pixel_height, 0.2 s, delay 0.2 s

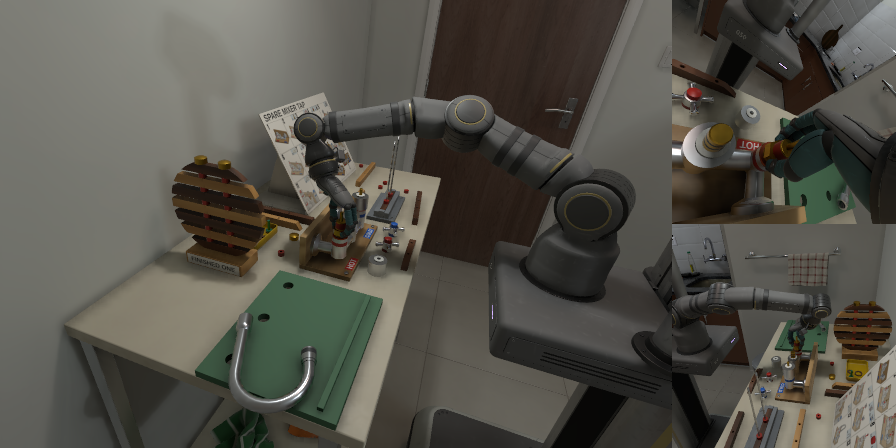R 35 395 689, 0 100 0, 60 0 -80, 23, tips 13 22 104, 20 58 105, 5 57 105. Base. Camera 493, 3 49 87, 100 -6 0

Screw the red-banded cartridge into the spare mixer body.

R339227098500605500485t503526491i499487497m500486495 B500500500
